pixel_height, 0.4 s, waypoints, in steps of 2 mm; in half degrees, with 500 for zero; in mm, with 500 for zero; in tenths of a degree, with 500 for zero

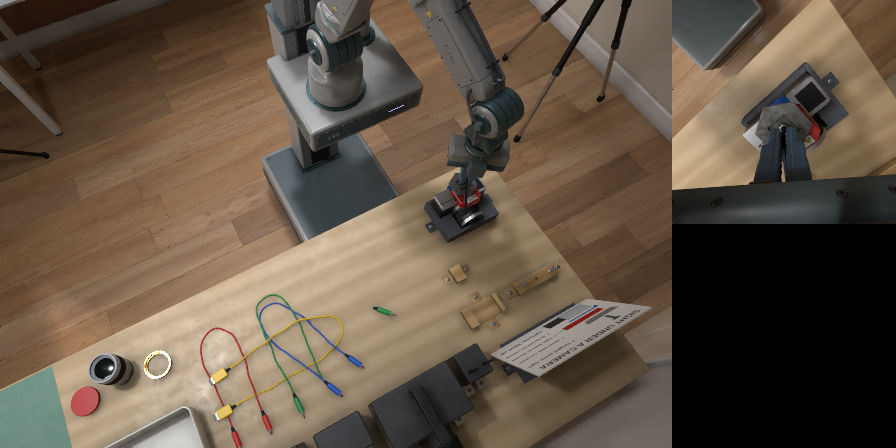R 268 853 488, 2 100 0, 99 -2 -16, 4. Base. Camera 1841, -2 91 41, 100 2 0

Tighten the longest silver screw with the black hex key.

R465177493501607501496 B500500500
